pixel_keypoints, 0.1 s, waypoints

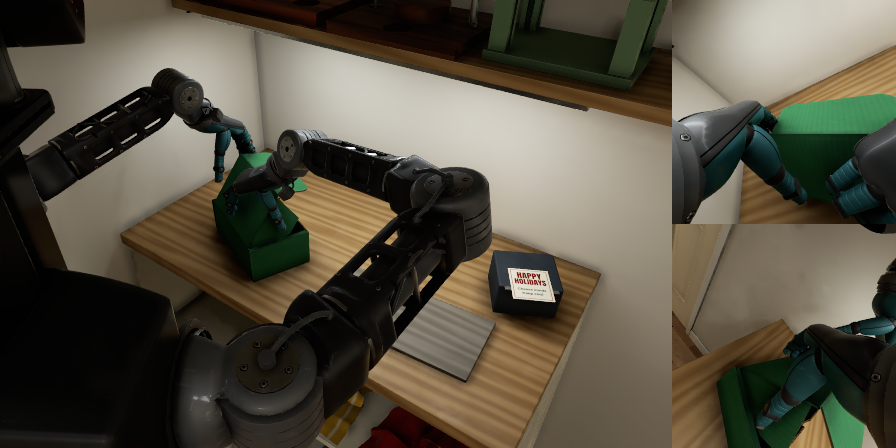R -166 -16 1110, -2 68 73, -95 -24 19, 96, tips 21 -13 123, 21 99 125, 4 101 126, -12 106 122. L -218 -127 1166, 7 85 52, -46 49 -74, 96, tips 15 12 123, 15 -115 120, 3 -107 125, -12 -107 122. Base. Camera 778, 0 -80 -60

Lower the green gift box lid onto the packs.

R410416503442491498394476500t494502500i500507499m500504499r500501500 L393362502384456503415426499t500500500i508511505m501500500r500499500 B500500501
